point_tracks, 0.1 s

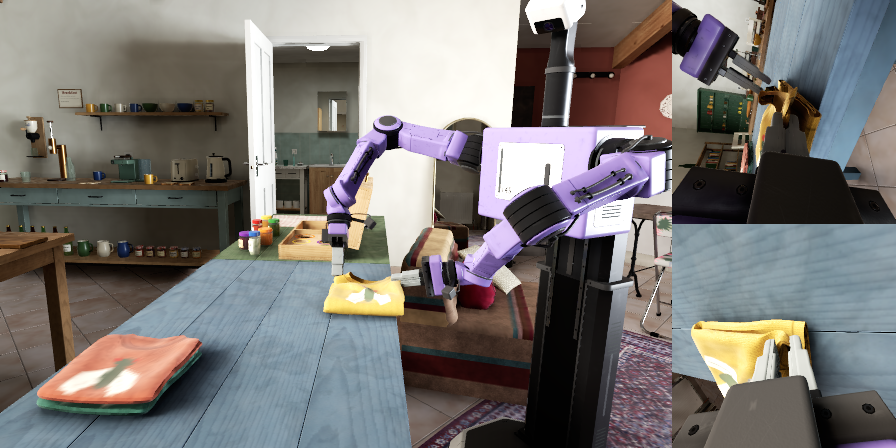R 4 128 1195, -3 98 -21, 8 21 97, 15. L 159 147 1172, -96 15 25, 20 96 20, 4. Base. Camera 1197, 0 -98 -19
0: (338.1, 226.8, 1.220)
1: (336.1, 269.8, 1.178)
2: (337.1, 271.2, 1.212)
10: (441.7, 273.5, 1.141)
11: (396.2, 283.3, 1.174)
12: (394.5, 274.7, 1.169)
base: (0.000, 0.000, 0.000)

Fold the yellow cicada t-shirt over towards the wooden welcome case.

0: (338.0, 217.7, 1.211)
1: (336.4, 261.9, 1.181)
2: (337.4, 262.1, 1.216)
10: (441.7, 273.5, 1.141)
11: (396.2, 283.3, 1.174)
12: (394.5, 274.6, 1.169)
